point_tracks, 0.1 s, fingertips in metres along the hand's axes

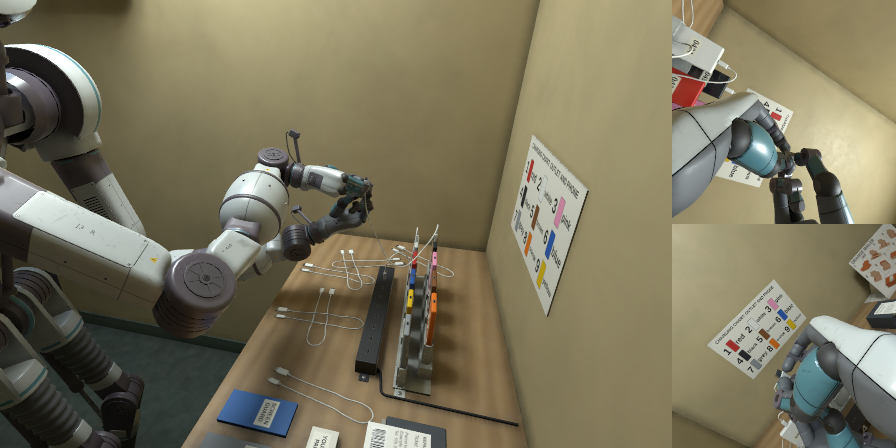R 81 -104 1019, 86 7 50, 44 39 -81, 3, tips 25 40 133, 27 72 136, 9 56 79. L 74 -87 1034, 41 -63 -67, -89 -12 -43, 0, tips 21 -47 153, 25 -70 155, 9 -54 81. Base. Camera 718, 2 -90 -44
0: (326.1, 177.7, 0.959)
1: (363.5, 182.3, 1.029)
2: (367.9, 185.1, 1.010)
3 thumb: (0.025, 0.040, 0.133)
4 index: (0.027, 0.072, 0.136)
5 middle: (0.009, 0.056, 0.079)
10: (343.8, 219.0, 1.114)
11: (359.4, 190.2, 1.030)
12: (365.8, 191.3, 1.038)
13 thumb: (0.021, -0.047, 0.153)
14 index: (0.025, -0.070, 0.155)
15 middle: (0.009, -0.054, 0.081)
base: (0.000, 0.000, 0.000)

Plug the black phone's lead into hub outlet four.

0: (326.1, 177.6, 0.959)
1: (363.1, 182.1, 1.031)
2: (368.3, 185.3, 1.008)
3 thumb: (0.024, 0.037, 0.133)
4 index: (0.026, 0.077, 0.136)
5 middle: (0.009, 0.055, 0.083)
10: (343.8, 219.0, 1.114)
11: (359.3, 190.2, 1.030)
12: (365.8, 191.3, 1.038)
13 thumb: (0.023, -0.062, 0.148)
14 index: (0.027, -0.054, 0.150)
15 middle: (0.009, -0.055, 0.080)
